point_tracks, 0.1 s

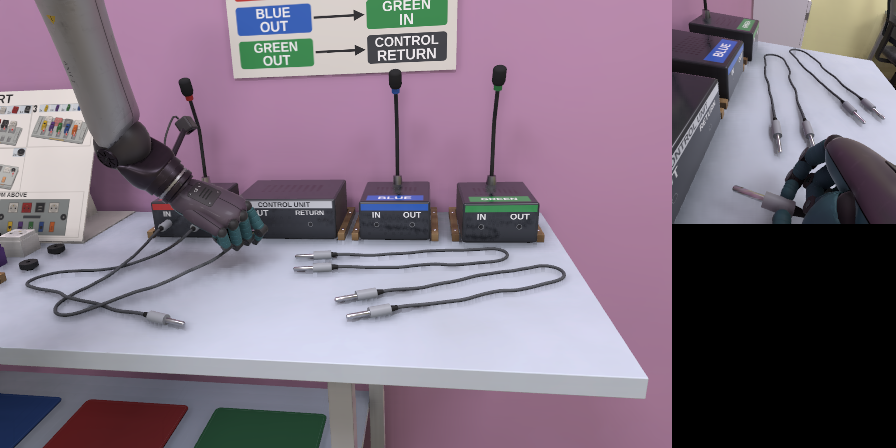R -147 33 868, 23 71 66, 91 9 -41, 2, tips 18 34 106, 19 57 107, 7 45 63, -10 43 56, -22 42 51. Base. Camera 328, -5 -95 -32
0: (215.4, 186.8, 0.788)
1: (237.6, 242.9, 0.872)
2: (249.0, 244.3, 0.863)
3: (0.018, 0.034, 0.106)
4: (0.019, 0.057, 0.107)
5: (0.007, 0.045, 0.063)
6: (-0.010, 0.043, 0.056)
7: (-0.022, 0.042, 0.051)
base: (0.000, 0.000, 0.000)

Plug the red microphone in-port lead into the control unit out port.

0: (226.1, 184.6, 0.800)
1: (240.8, 240.2, 0.885)
2: (252.3, 240.6, 0.881)
3: (0.019, 0.048, 0.098)
4: (0.021, 0.043, 0.098)
7: (-0.021, 0.041, 0.051)
